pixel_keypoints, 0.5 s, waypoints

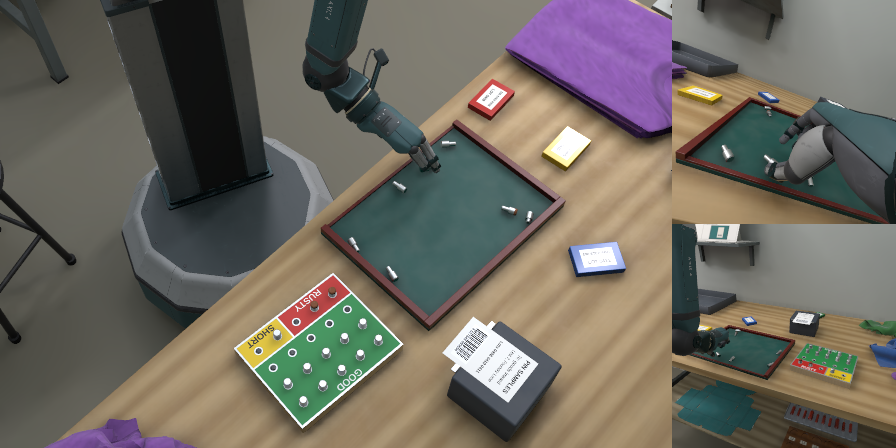R 155 -111 1362, 50 46 74, 52 52 -67, 23, tips 15 21 125, 15 73 126, 7 44 74. Camera 1133, -1 -54 -84

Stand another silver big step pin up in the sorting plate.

R579307520576401497603399506t500500500m500500500
